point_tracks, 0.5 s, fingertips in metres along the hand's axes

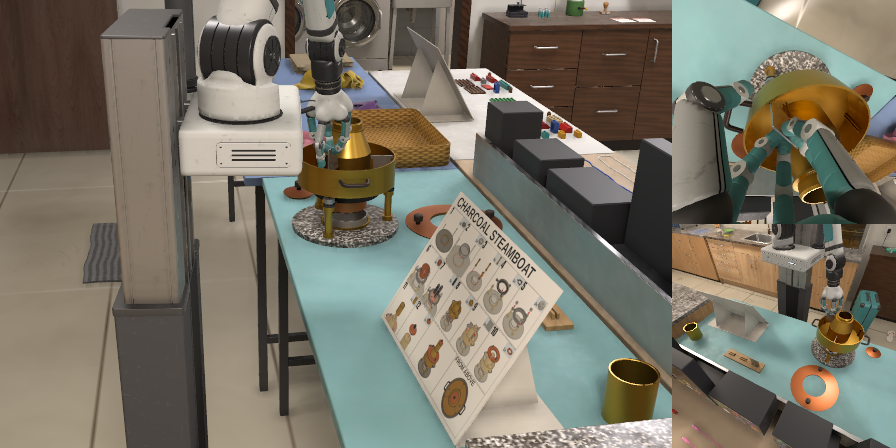R -8 -177 1974, 6 82 56, 37 -54 76, 47, tips 0 -67 146, 8 -2 146, 8 11 148, -8 10 149, -7 -2 145. Base. Camera 847, 2 -92 -39
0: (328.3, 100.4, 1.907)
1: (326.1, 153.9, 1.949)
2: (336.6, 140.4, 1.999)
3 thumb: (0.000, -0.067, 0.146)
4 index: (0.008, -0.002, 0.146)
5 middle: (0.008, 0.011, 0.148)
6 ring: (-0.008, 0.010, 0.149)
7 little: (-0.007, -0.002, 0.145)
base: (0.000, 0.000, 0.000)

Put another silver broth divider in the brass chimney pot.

0: (328.4, 103.4, 1.909)
1: (327.5, 155.3, 1.957)
2: (335.7, 144.7, 1.996)
4 index: (-0.001, 0.000, 0.140)
5 middle: (0.006, 0.009, 0.146)
6 ring: (-0.004, 0.005, 0.146)
7 little: (0.002, 0.001, 0.140)
